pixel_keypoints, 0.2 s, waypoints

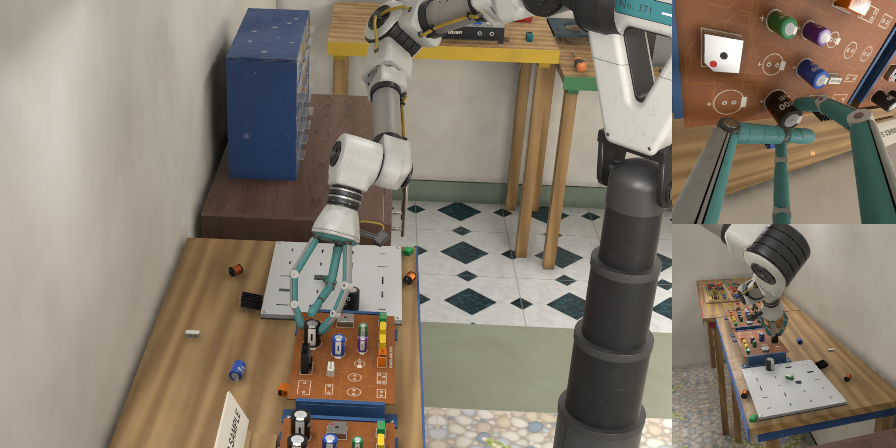R -37 168 1803, -24 97 -10, -25 -16 -95, 33, tips 0 30 179, 18 8 204, -18 6 204. Base. Camera 1033, 2 -89 -45

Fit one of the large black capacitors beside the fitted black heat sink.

R493543498481645494474644502t500499500i483495496m518495495 B500500500
